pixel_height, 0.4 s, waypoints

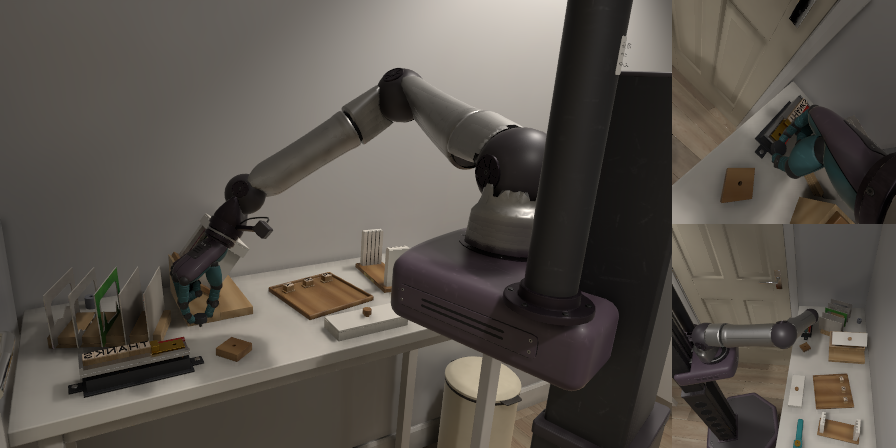R -236 436 835, 1 100 1, -75 1 -66, 11, tips 16 28 124, 16 63 126, 7 45 62, -10 43 56, -22 42 51. Base. Camera 533, 1 29 96, 100 -4 0

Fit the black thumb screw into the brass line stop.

R182316097498404500489t501514496i502487496m500500500r500500500l501499501 B500500500
